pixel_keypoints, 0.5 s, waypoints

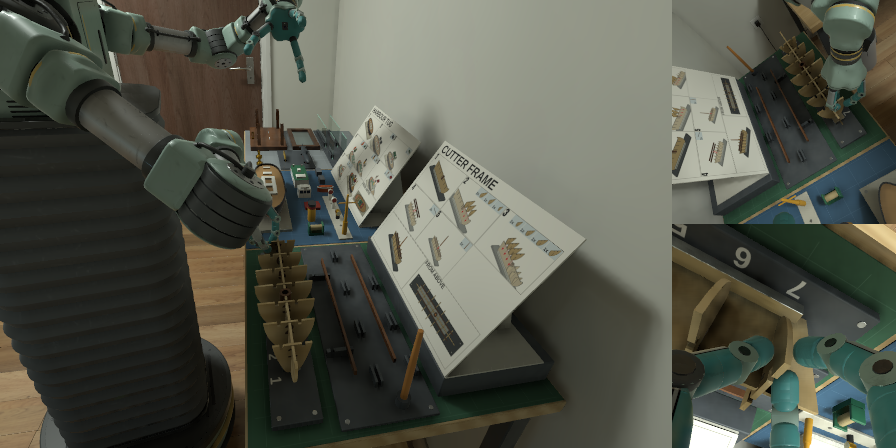R -159 44 835, 28 79 55, -19 -52 83, 14, tips 0 -16 147, 13 8 146, -12 8 146. L -119 -400 843, 5 88 -48, -100 1 -9, 142, tips 0 82 147, 71 -41 147, -71 -41 147. Base. Camera 1367, 7 -86 -51

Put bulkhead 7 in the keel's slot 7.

R427444438449519443445506450t500498500i503501500m496502502 L449194500 B500500500
